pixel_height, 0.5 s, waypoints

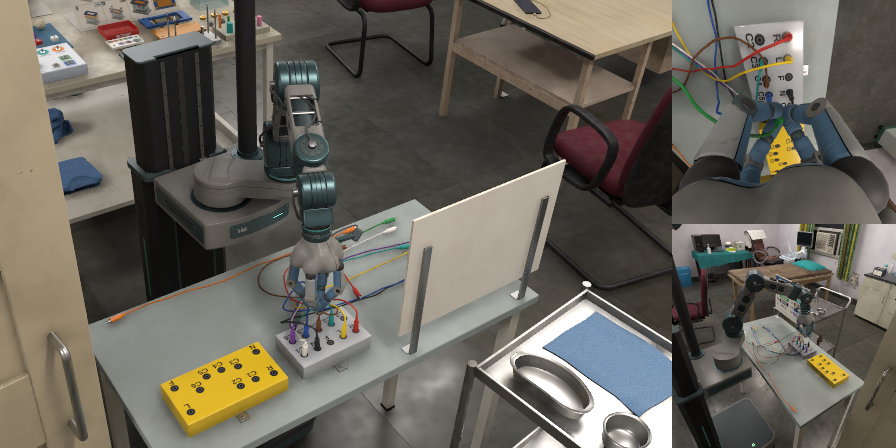R 15 1139 1254, 4 99 -13, -26 -11 -96, 4, tips 0 -13 156, 8 0 155, 0 10 156, -18 0 156. Base. Camera 1289, 3 60 80, 100 -5 0

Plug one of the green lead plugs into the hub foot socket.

R330324089514491505496t500517490i474500481m500471480r528500482 B500500500
